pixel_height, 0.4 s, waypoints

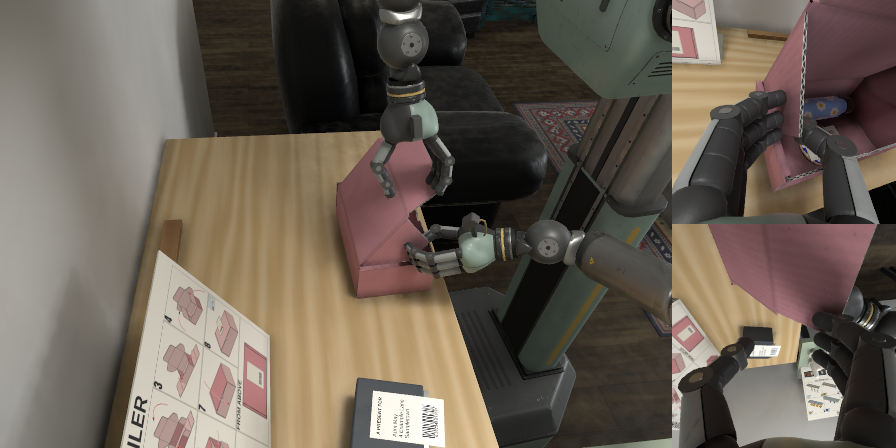R 150 571 654, 16 93 -32, 98 -11 18, 62, tips 0 -41 145, 23 36 146, 0 39 147, -23 39 147. L 175 723 641, -91 35 21, 17 -13 98, 0, tips 0 9 145, 23 -6 146, 0 -7 145, -23 -7 146. Base. Camera 852, 2 72 70, 100 -3 0

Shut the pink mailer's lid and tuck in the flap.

R418194251499500502501t500501500i500503500m500500500r500501500 L414249130501500500500t500473482i500506498m500508497r500515494 B501500500
